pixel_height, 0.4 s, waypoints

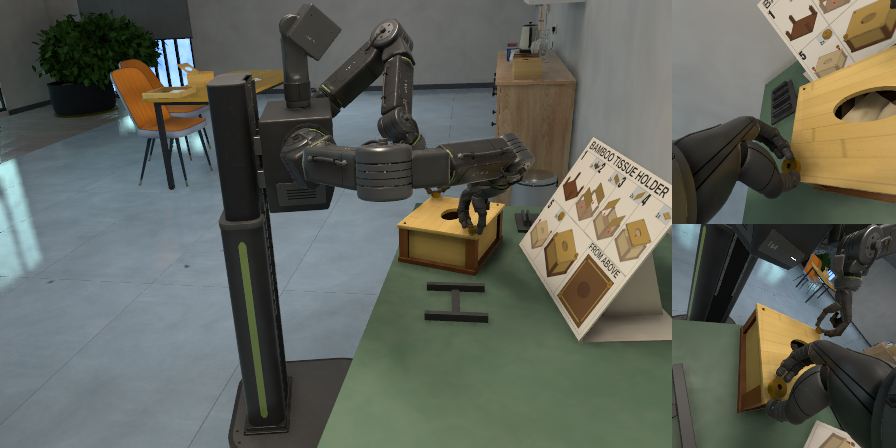R 269 477 1144, 1 100 0, -37 0 93, 32, tips 12 17 104, 20 61 105, 5 62 105, -8 34 55, -18 33 50. L 229 473 1391, 1 100 0, -99 1 -11, 19, tips 14 -23 103, 19 -48 101, 5 -61 105, -8 -34 53, -18 -33 48. Base. Camera 592, -2 37 93, 100 6 0

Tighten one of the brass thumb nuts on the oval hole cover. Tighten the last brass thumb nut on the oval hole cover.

R472228109500500500498t500502500i500498500m500498500r500500500l500500500 L435192110501500501510t499502501i501483506m500502500r499500502l500500502 B500500500
